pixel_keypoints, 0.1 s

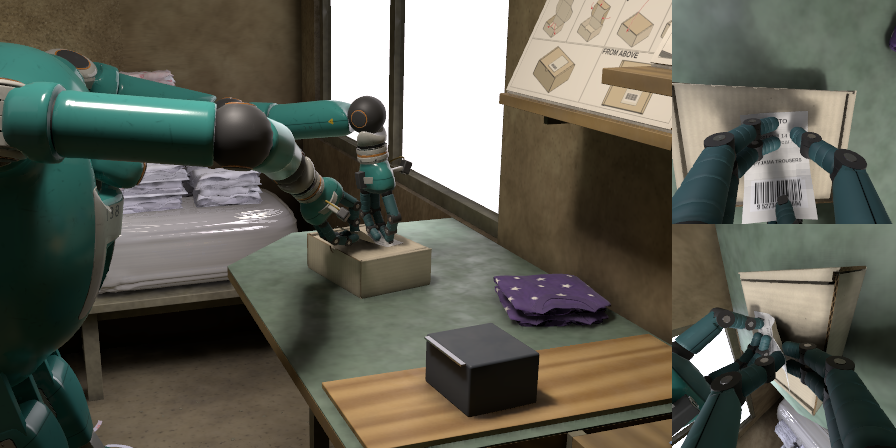R 29 14 1649, 50 50 70, -60 79 -14, 0, tips 0 -6 145, 12 6 145, -12 7 147. L 95 19 1693, 16 95 28, 49 17 -85, 10, tips 0 15 146, 12 -14 146, -12 -11 145. Base. Camera 571, 0 -96 -27

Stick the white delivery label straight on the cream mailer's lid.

R483461500518504500512517500t500499499i500501500m500500499 L538431501552522500542517503t500500501i500499501m500496502 B500500500
